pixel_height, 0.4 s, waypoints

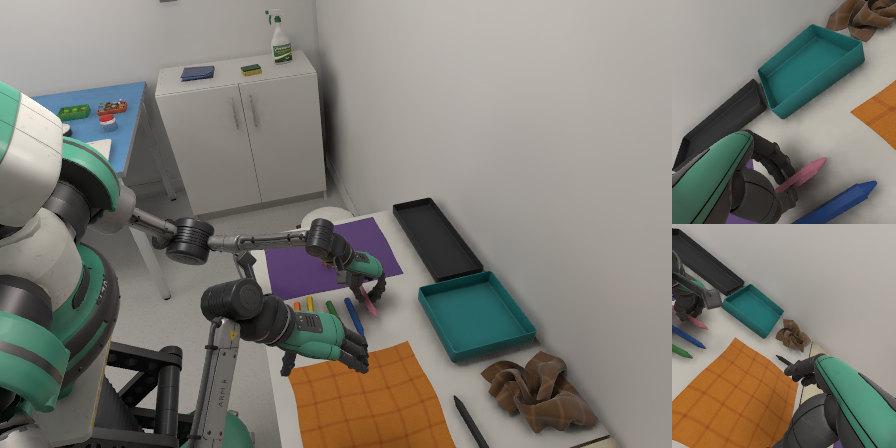R -54 598 397, 0 100 0, 97 0 24, 96, tips 15 -12 123, 21 106 124, 4 106 125, -13 107 122, -28 104 102. L 30 771 682, -5 100 -2, -95 -5 -30, 11, tips 16 -36 124, 24 -62 125, 6 -61 125, -10 -43 56, -22 -42 51. Base. Camera 802, -3 63 78, 100 5 0

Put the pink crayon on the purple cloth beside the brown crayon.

R321360204 L359280056501500498489t500490497i499505499m500506498r500500500l501501500
